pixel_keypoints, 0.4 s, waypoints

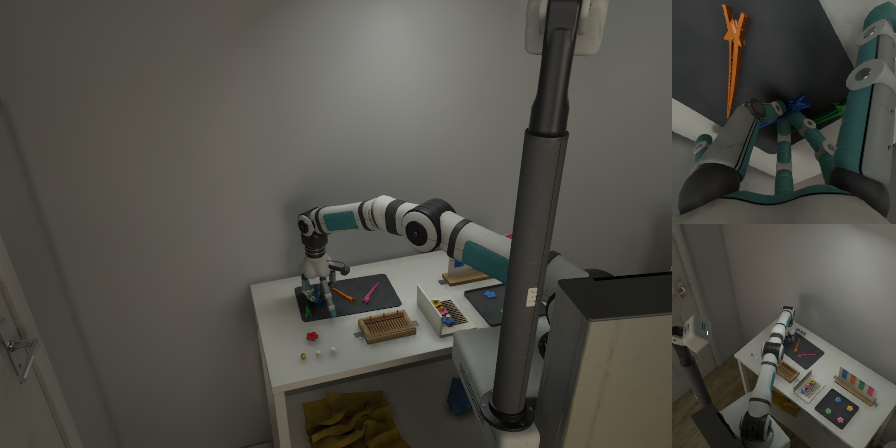R -52 217 1568, 4 89 46, -99 9 -7, 7, tips 0 -10 147, 106 -35 135, 7 11 147, -7 10 147, -106 -35 135. Base. Camera 1733, -4 -89 -46

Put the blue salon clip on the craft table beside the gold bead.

R479554500485605500479605500t500506497i495501503m497495497r503495497l508502505 B500500500
